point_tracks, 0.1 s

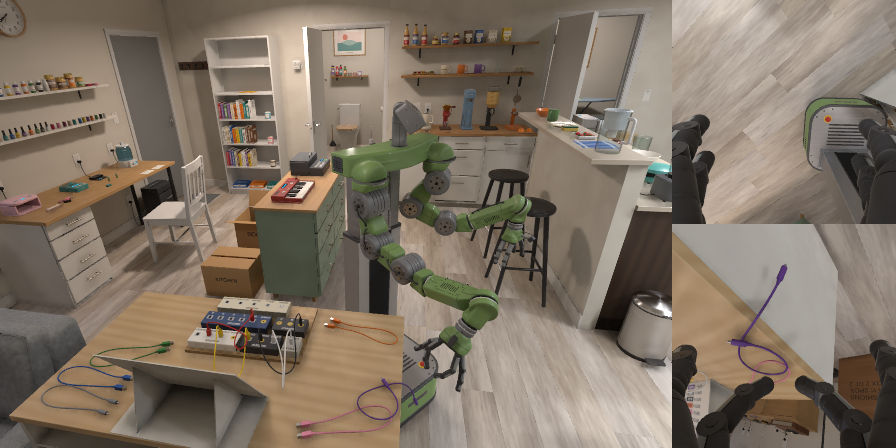R 304 446 1140, -51 83 22, 63 54 -56, 126, tips 18 -83 142, 18 82 143, -18 18 146, -18 -18 146. L 775 150 1656, 3 90 43, -80 28 -54, 126, tips 18 74 147, 18 -74 147, -18 -74 147, -18 74 147. Base. Camera 1775, -4 -90 -43
0: (456.5, 338.1, 1.113)
1: (415.8, 350.5, 1.180)
2: (452.9, 386.4, 1.099)
3: (0.018, -0.083, 0.142)
4: (0.018, 0.082, 0.143)
5: (-0.018, 0.018, 0.146)
6: (-0.018, -0.018, 0.146)
10: (512.5, 232.5, 1.605)
11: (498.8, 262.0, 1.617)
12: (516.6, 251.1, 1.695)
13: (0.018, 0.074, 0.147)
14: (0.018, -0.074, 0.147)
15: (-0.018, -0.074, 0.147)
16: (-0.018, 0.074, 0.147)
base: (0.000, 0.000, 0.000)

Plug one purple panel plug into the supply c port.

0: (457.5, 345.5, 1.129)
1: (422.1, 355.9, 1.218)
2: (450.8, 393.4, 1.106)
4: (0.018, 0.083, 0.143)
5: (-0.018, 0.018, 0.147)
